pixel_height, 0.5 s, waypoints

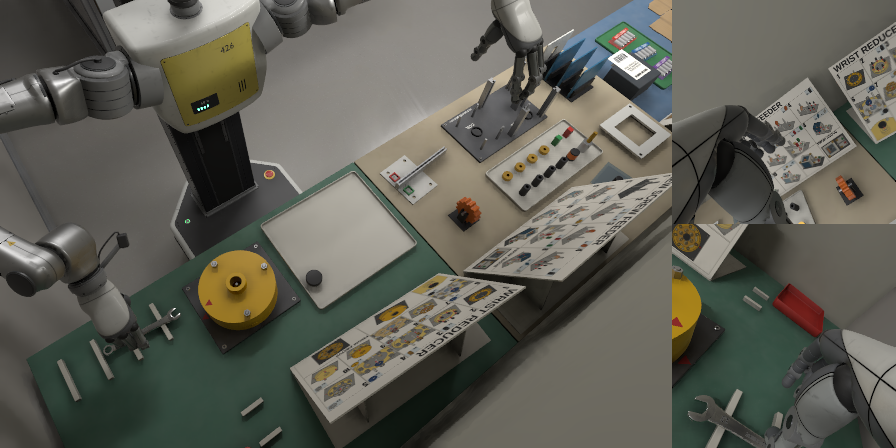R -373 945 240, 2 100 -5, 53 -5 -84, 30, tips 14 21 131, 17 86 134, 6 48 98, -11 43 71. L 333 620 655, 0 100 0, -60 0 80, 104, tips 9 10 133, 25 -112 135, 7 -113 135, -11 -113 131. Base. Camera 1025, 4 88 46, 100 -4 0

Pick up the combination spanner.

R137328080500500500574t495470503i509526501m501565537r500500500 L495074405500500500500 B500500500
